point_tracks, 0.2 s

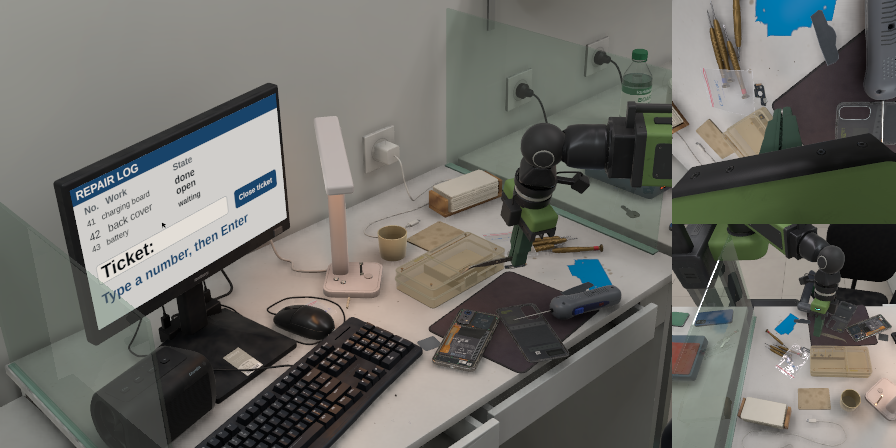R 324 58 1802, -4 72 70, 33 67 -67, 1. Camera 1010, -5 -87 -49
0: (528.4, 206.4, 1.718)
1: (514.2, 251.4, 1.809)
2: (519.6, 259.6, 1.795)

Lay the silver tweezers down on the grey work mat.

0: (526.4, 204.8, 1.729)
1: (513.3, 253.7, 1.813)
2: (520.2, 261.4, 1.797)
